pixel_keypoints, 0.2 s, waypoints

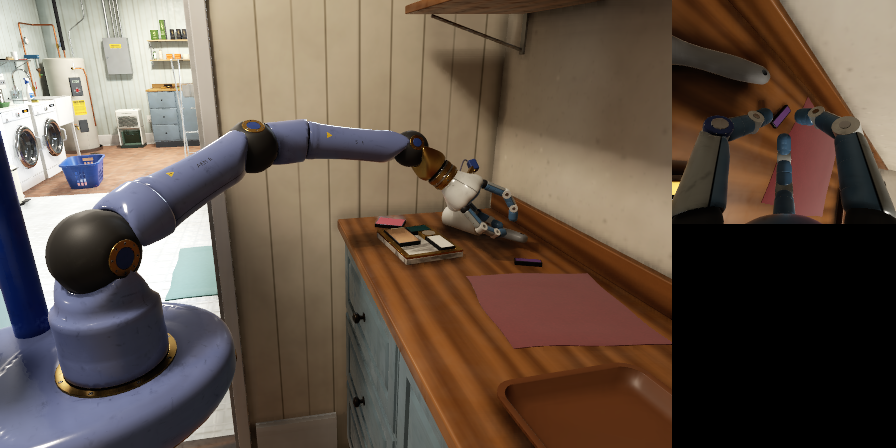R 350 0 958, 78 62 6, 13 -6 -99, 29, tips 0 -23 146, 19 11 146, -19 11 146. Base. Camera 409, -2 -94 -34

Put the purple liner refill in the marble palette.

R628457498667511490676510496t500501500i499499500m501499500 B500500500
